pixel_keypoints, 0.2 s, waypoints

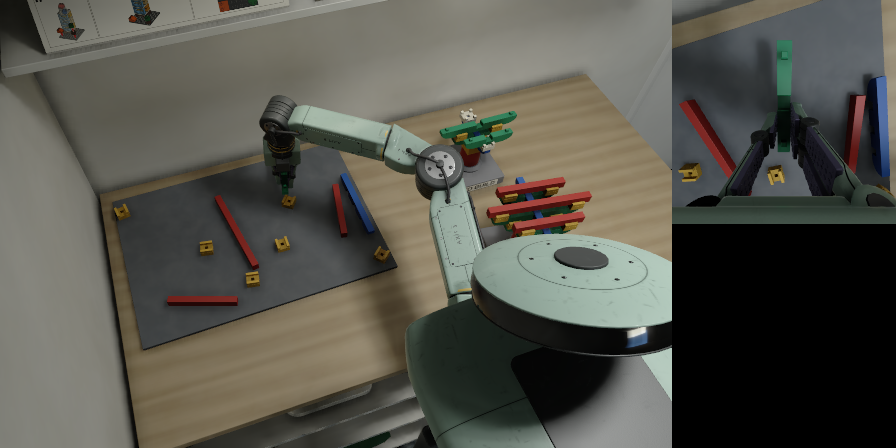R -129 -116 1493, -3 46 89, 100 -7 7, 15. Base. Camera 1250, 1 -58 -81

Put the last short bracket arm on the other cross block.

R466372496464414497473414495 B500500500
